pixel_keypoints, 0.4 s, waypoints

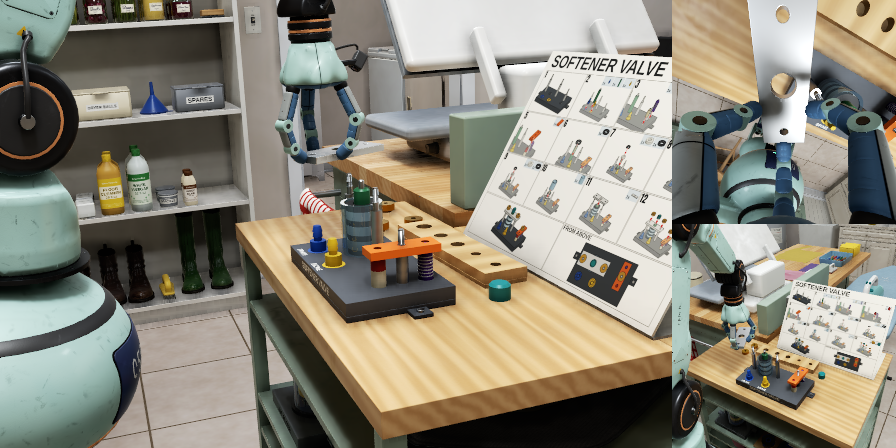R -25 -103 1089, 6 96 27, 24 25 -94, 50, tips 0 -34 145, 29 16 145, -27 15 145. Base. Camera 340, -5 -96 -26

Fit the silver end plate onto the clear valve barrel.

R499260449489393440519399465t500519493i476482488m521488490 B500500500
